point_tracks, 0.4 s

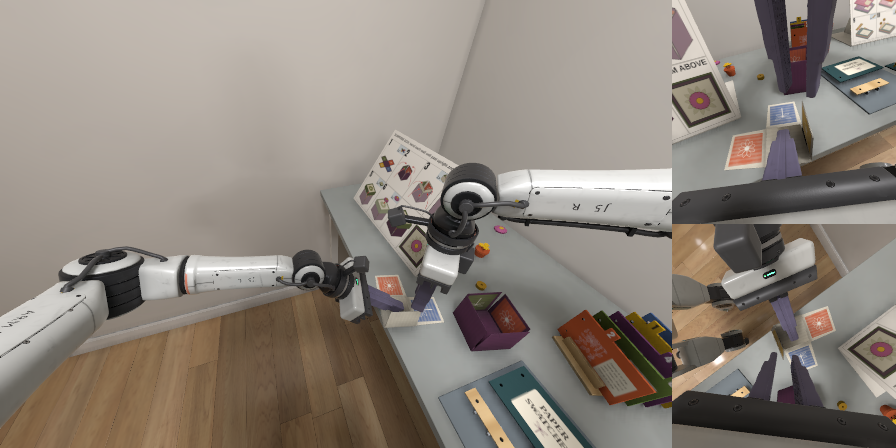R 175 154 466, 0 76 65, 46 -57 68, 26. L 148 202 548, 79 44 43, 5 66 -75, 0. Base. Camera 1315, 0 -76 -65
0: (436.4, 258.9, 0.389)
1: (417.0, 306.1, 0.451)
2: (421.4, 288.4, 0.482)
10: (359.4, 290.3, 0.496)
11: (396.7, 309.3, 0.540)
12: (394.7, 301.6, 0.555)
base: (0.000, 0.000, 0.000)

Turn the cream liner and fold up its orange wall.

0: (439.3, 255.9, 0.391)
1: (413.9, 299.6, 0.459)
2: (428.6, 288.8, 0.479)
10: (359.5, 290.2, 0.495)
11: (396.8, 309.2, 0.540)
12: (394.7, 301.5, 0.555)
